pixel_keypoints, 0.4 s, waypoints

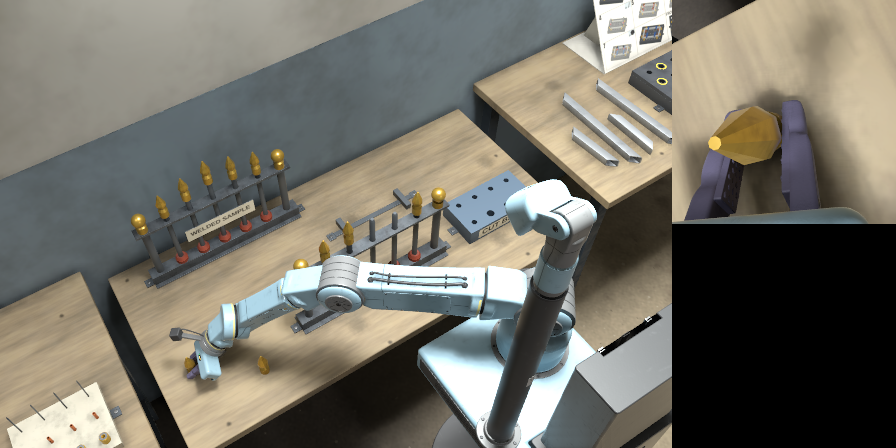R -361 348 1714, -64 62 46, -30 -75 60, 23. Base. Camera 1562, -6 -61 -79

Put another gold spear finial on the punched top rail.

R399609454373661457371651450 B500500500
